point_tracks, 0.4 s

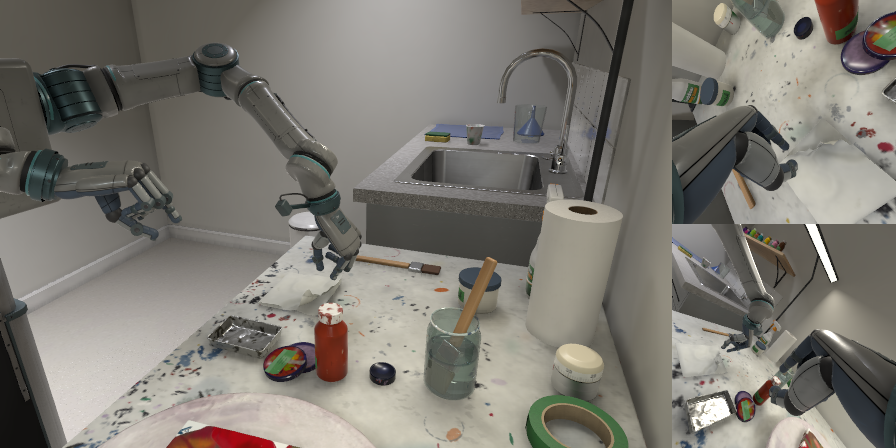R -249 -1 628, 50 74 45, 81 -58 6, 9, tips 15 28 122, 15 67 123, 6 37 87, -9 32 78, -19 32 71. L -17 93 882, -28 71 65, -83 -52 21, 4, tips 15 -31 122, 16 -64 122, 7 -37 87, -9 -32 78, -18 -32 70. Camera 476, -2 -93 -37
0: (98.4, 153.7, 0.574)
1: (152.2, 228.0, 0.628)
2: (169.0, 216.4, 0.629)
3: (0.015, 0.028, 0.122)
4: (0.015, 0.067, 0.123)
5: (0.006, 0.037, 0.087)
6: (-0.009, 0.032, 0.078)
7: (-0.019, 0.032, 0.071)
10: (344.1, 227.2, 0.804)
11: (321.8, 266.1, 0.884)
12: (331.6, 272.5, 0.879)
13: (0.015, -0.031, 0.122)
14: (0.016, -0.064, 0.122)
15: (0.007, -0.037, 0.087)
16: (-0.009, -0.032, 0.078)
17: (-0.018, -0.032, 0.070)

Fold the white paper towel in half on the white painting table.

0: (98.2, 153.5, 0.575)
1: (151.8, 227.8, 0.628)
2: (168.9, 216.0, 0.629)
5: (0.006, 0.036, 0.087)
6: (-0.009, 0.031, 0.078)
7: (-0.018, 0.032, 0.071)
10: (311.4, 210.1, 0.813)
11: (298.3, 260.9, 0.875)
12: (309.0, 265.1, 0.869)
14: (0.016, -0.064, 0.123)
16: (-0.009, -0.031, 0.077)
17: (-0.018, -0.032, 0.071)
